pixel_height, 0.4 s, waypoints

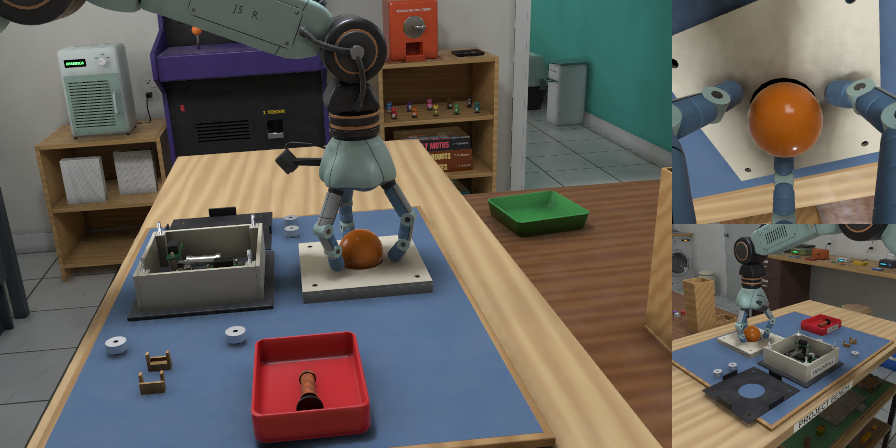R 11 347 836, 0 100 0, 69 0 72, 69, tips 0 -43 146, 37 21 146, -37 21 147. Base. Camera 388, -2 35 94, 100 6 0

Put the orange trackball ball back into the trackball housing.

R360248041500500500486t500509500i494497500m506496500 B500500500
